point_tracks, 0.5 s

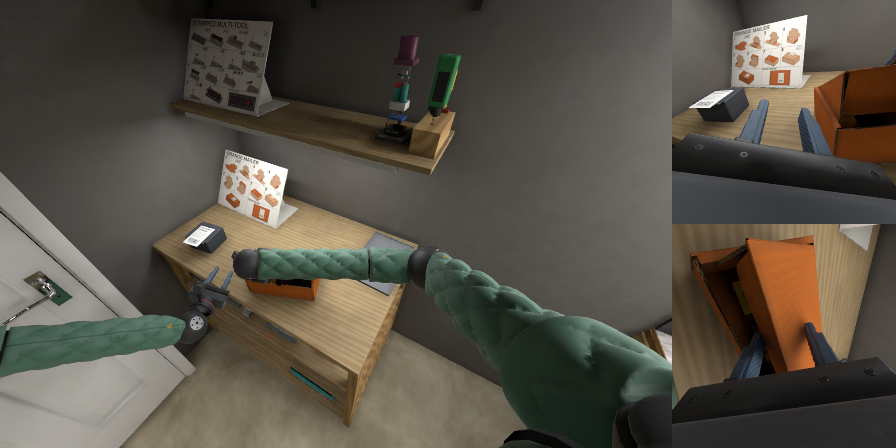R -229 156 919, 9 20 98, 13 -97 19, 53. L -405 174 898, 11 -62 78, 92 36 15, 40. Base. Camera 852, 0 -75 -66
0: (260.0, 264.2, 0.802)
1: (270.8, 275.5, 0.912)
2: (274.4, 255.5, 0.926)
10: (205.0, 300.3, 0.805)
11: (230.5, 274.3, 0.903)
12: (213.9, 268.8, 0.894)
base: (0.000, 0.000, 0.000)

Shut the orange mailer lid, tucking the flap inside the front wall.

0: (261.0, 260.1, 0.807)
1: (268.4, 282.7, 0.895)
2: (274.9, 257.7, 0.934)
10: (191.5, 290.9, 0.837)
11: (215.5, 268.2, 0.943)
12: (200.6, 260.0, 0.919)
